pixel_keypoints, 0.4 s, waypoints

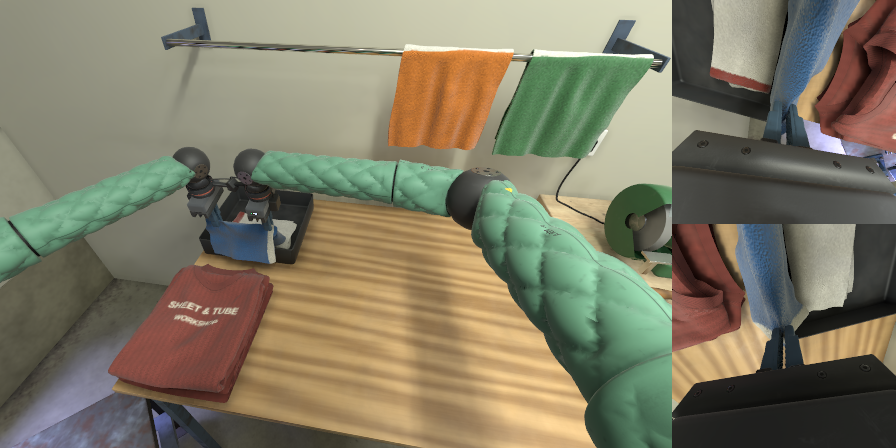R -195 3 889, 2 66 75, 15 -74 65, 5. L -357 -10 920, 1 66 75, -14 74 -65, 8. Base. Head 0 41. Camera 1531, 0 -75 -66

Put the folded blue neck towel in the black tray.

R440434636444481620446470624 L389432629398476620400471612 B500500500 E501500
